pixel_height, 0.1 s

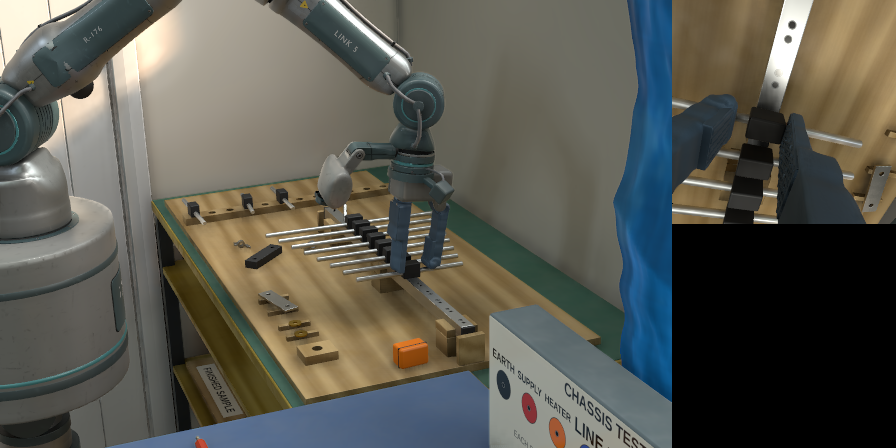R 71 620 1576, -13 99 -4, -93 -14 -33, 37. Base. Camera 707, -2 33 94, 100 5 0

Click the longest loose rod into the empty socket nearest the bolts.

R398250105500498500501 B500500500
